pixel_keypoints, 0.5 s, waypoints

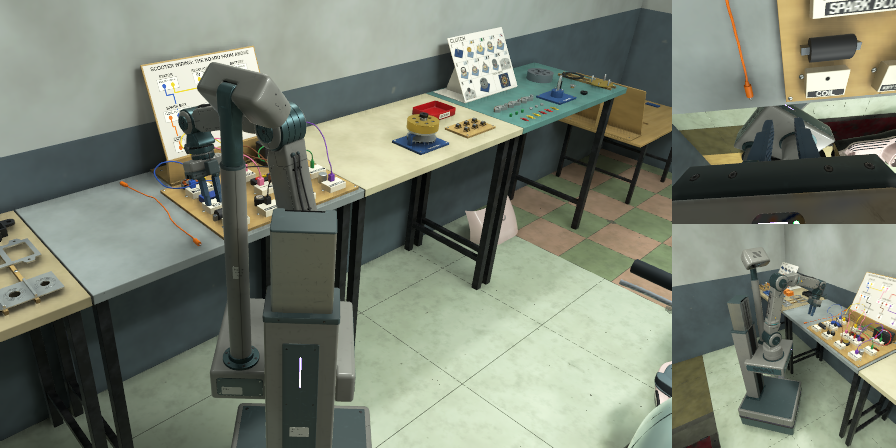R -341 -68 1754, 17 94 28, 74 -31 59, 26. Base. Camera 1808, 4 -86 -50

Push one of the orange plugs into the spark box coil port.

R339445528350505500365497500 B500500500
